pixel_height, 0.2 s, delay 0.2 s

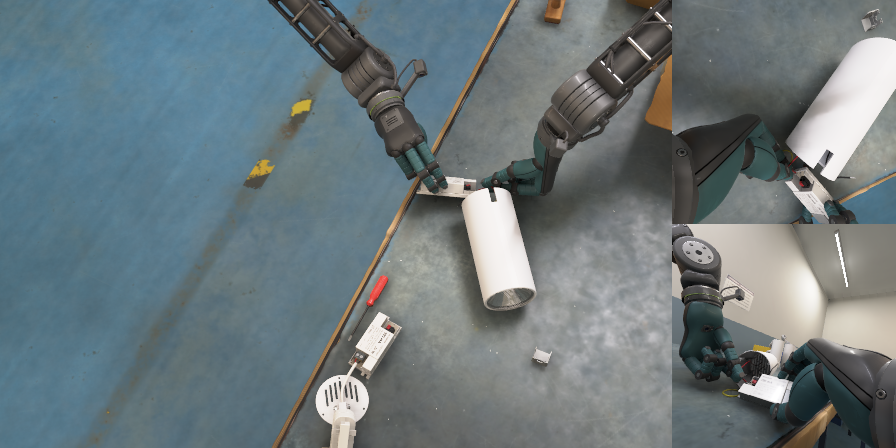R 66 1320 820, 48 63 -61, -1 -69 -72, 34, tips 15 22 124, 23 71 125, 6 71 125, -10 43 56. L 155 1321 805, -87 49 7, -46 -85 24, 0, tips 14 -40 126, 17 -50 125, 7 -44 68, -10 -41 61. Base. Camera 1352, -7 87 49, 100 8 0

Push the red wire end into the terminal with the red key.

R436179033500500500485t502531490i499484496m500487495r500499500 L494185031t502488497i501507498m500500500r500500500 B500500500
